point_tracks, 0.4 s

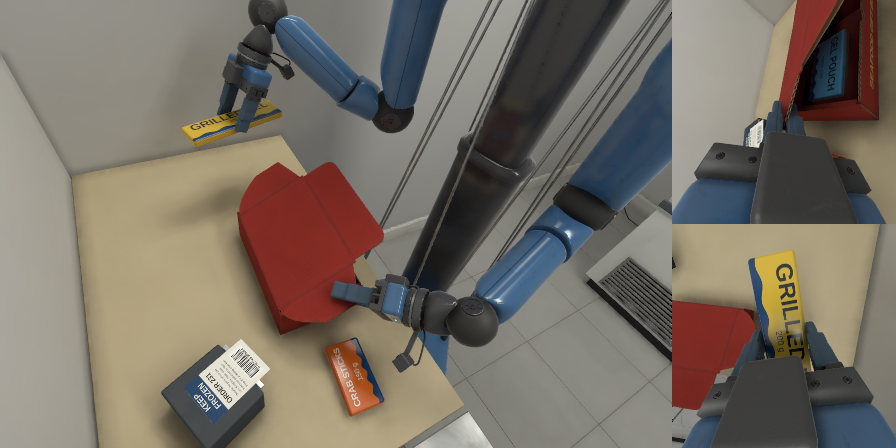R -226 -231 791, -43 79 43, -68 -60 43, 60. L 9 122 649, -90 -12 43, 35 41 85, 9. Base. Camera 1559, 12 -66 -74
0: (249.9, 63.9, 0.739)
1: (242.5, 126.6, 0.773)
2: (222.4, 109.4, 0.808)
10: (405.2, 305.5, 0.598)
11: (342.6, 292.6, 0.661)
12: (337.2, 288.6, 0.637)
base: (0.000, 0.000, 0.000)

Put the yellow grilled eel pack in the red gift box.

0: (250.8, 62.3, 0.738)
1: (242.8, 124.5, 0.774)
2: (224.1, 108.7, 0.806)
10: (399.8, 302.1, 0.573)
11: (339.2, 289.9, 0.647)
12: (331.7, 287.5, 0.624)
